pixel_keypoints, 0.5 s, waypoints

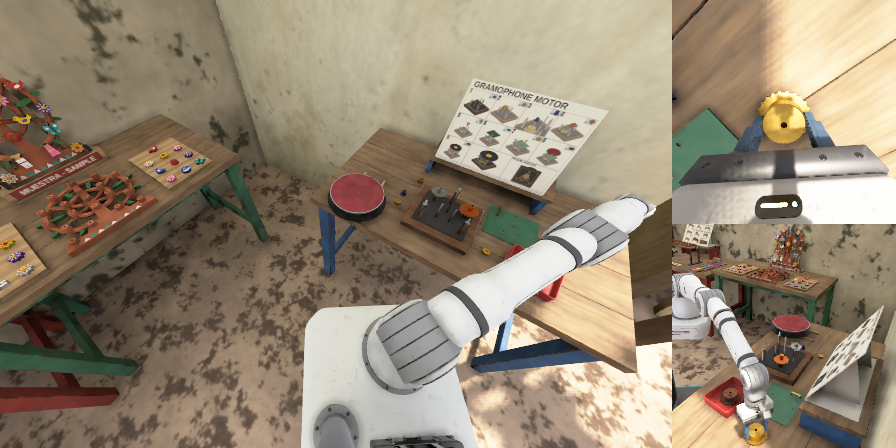R 840 80 822, 8 55 83, 43 73 -53, 57. Base. Camera 740, 0 -58 -81

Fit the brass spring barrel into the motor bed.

R754489461716507463735529469 B500500500
